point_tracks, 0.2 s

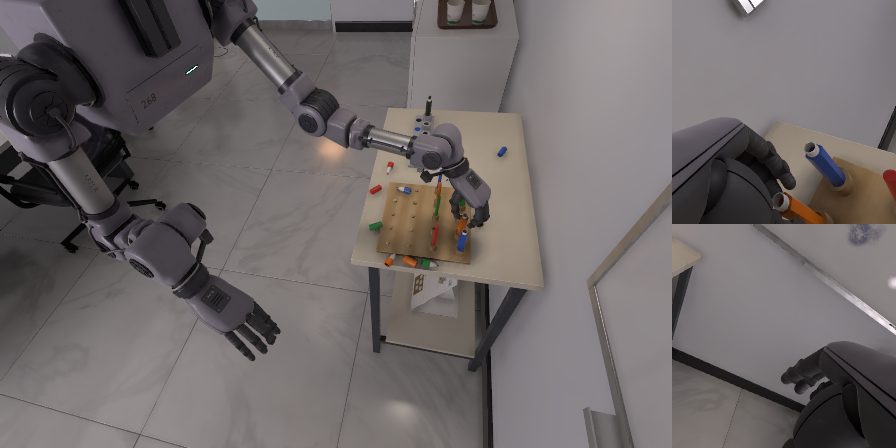R -171 191 699, 10 63 77, 88 31 -36, 96, tips 15 -12 123, 26 105 124, 5 106 125, -16 106 122, -40 102 103. L 342 -14 954, 9 63 77, -74 -48 48, 26, tips 15 -27 125, 22 -68 125, 5 -67 125, -11 -40 66, -27 -38 60. Base. Camera 849, -10 -63 -77
0: (226.8, 291.1, 0.607)
1: (224.2, 309.4, 0.720)
2: (271.4, 333.7, 0.678)
3: (0.015, -0.012, 0.123)
4: (0.026, 0.105, 0.124)
5: (0.005, 0.106, 0.125)
6: (-0.016, 0.106, 0.122)
7: (-0.040, 0.102, 0.103)
10: (472.9, 185.5, 0.862)
11: (455.9, 213.6, 0.965)
12: (471.6, 221.8, 0.943)
13: (0.015, -0.027, 0.125)
14: (0.022, -0.068, 0.125)
15: (0.005, -0.067, 0.125)
16: (-0.011, -0.040, 0.066)
17: (-0.027, -0.038, 0.060)
base: (0.000, 0.000, 0.000)

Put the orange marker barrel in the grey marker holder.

0: (226.7, 291.1, 0.607)
1: (224.1, 309.5, 0.720)
2: (271.3, 333.7, 0.678)
10: (472.9, 185.5, 0.862)
11: (457.3, 214.4, 0.963)
12: (470.1, 221.0, 0.945)
13: (0.015, -0.032, 0.125)
14: (0.022, -0.063, 0.125)
15: (0.005, -0.062, 0.125)
17: (-0.027, -0.037, 0.060)
